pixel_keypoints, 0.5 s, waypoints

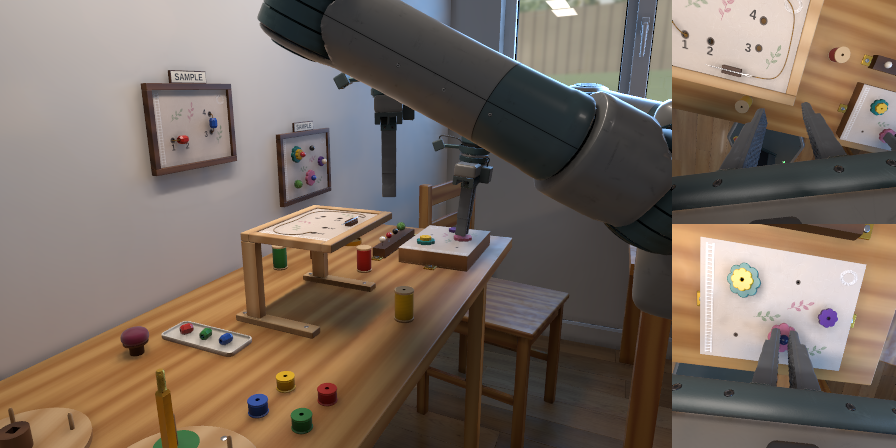R 304 13 1192, -7 95 31, 49 -24 84, 12. L 99 -68 919, 3 97 25, 11 -25 96, 51. Base. Camera 380, -3 -97 -25

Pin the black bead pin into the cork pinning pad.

R632434501623511495627504505 L552346500 B500500500
